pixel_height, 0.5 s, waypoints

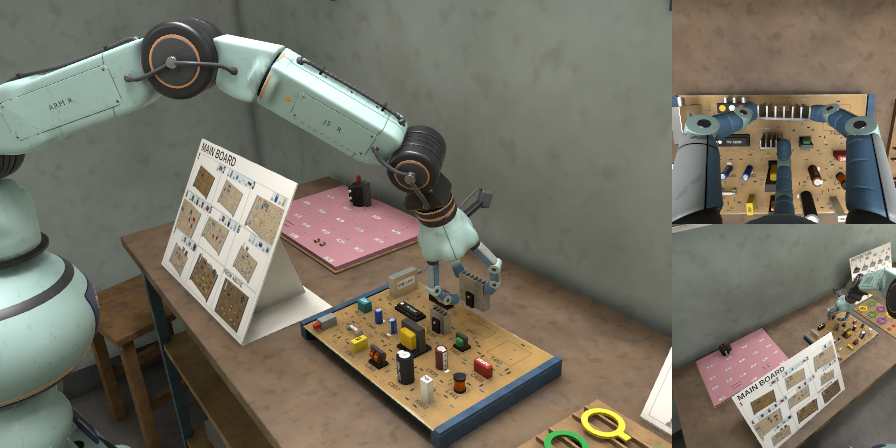R 160 518 892, 29 94 19, 9 17 -98, 54, tips 0 -39 147, 32 20 146, -24 14 145. Base. Camera 626, -4 40 92, 100 9 0

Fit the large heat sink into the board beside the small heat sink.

R468302085500499500487t500508498i492491497m502499499
